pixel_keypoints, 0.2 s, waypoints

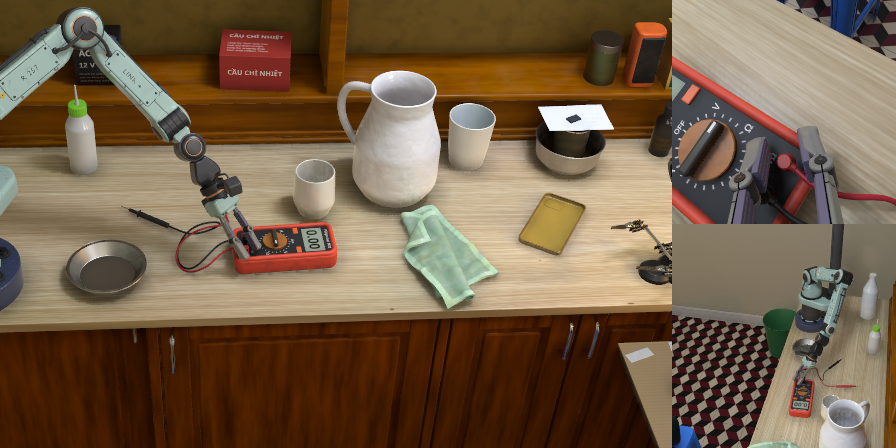R -157 39 1980, 47 85 24, -58 50 -64, 21. Camera 1368, 5 -76 -64

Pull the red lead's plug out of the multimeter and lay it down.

R378448502416527500406541503
